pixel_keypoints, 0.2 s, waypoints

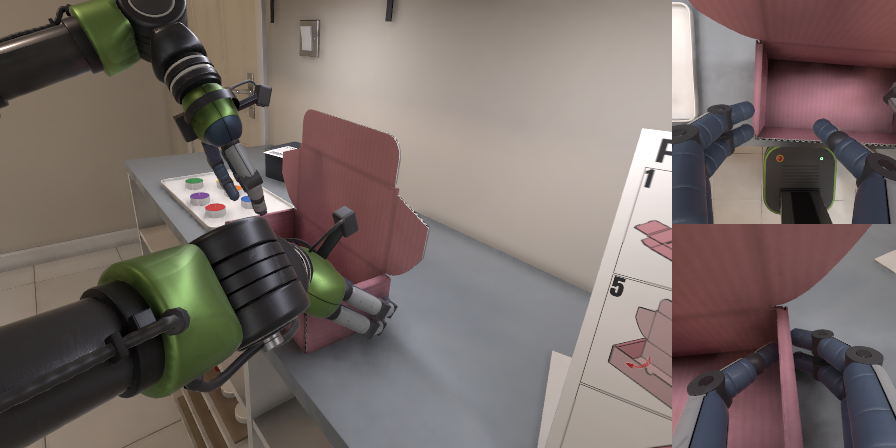R 42 98 468, 65 37 66, 55 37 -75, 5, tips 0 -10 143, 12 13 145, -12 13 144. L -122 -40 537, 24 78 57, 55 38 -75, 53, tips 0 36 146, 12 -34 146, -12 -35 147. Base. Camera 313, 5 -91 -42

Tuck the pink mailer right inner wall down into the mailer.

R462596510527626505537639514t500508497i500493498m500493499 L374332499420466502402442496t500500500i500500500m500501500
